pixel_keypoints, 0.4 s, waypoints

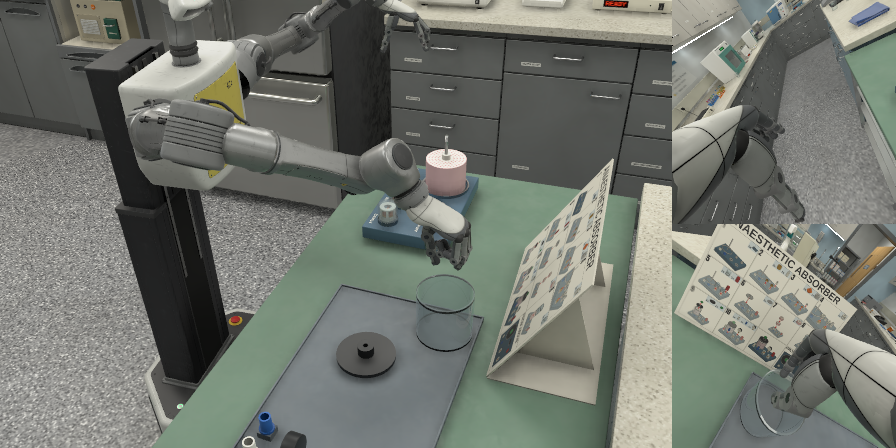R 213 70 1283, 7 81 58, 90 20 -39, 13, tips 15 30 134, 17 72 136, 7 47 80, -10 44 71. L 198 -512 1938, 6 83 56, -100 8 -1, 104, tips 9 10 133, 25 -112 135, 7 -113 135, -11 -113 131. Base. Camera 954, -7 -82 -56

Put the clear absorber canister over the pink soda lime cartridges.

R611498493599572493618579491t500500501i500500500m500500500r500500499 L566174500 B500500500
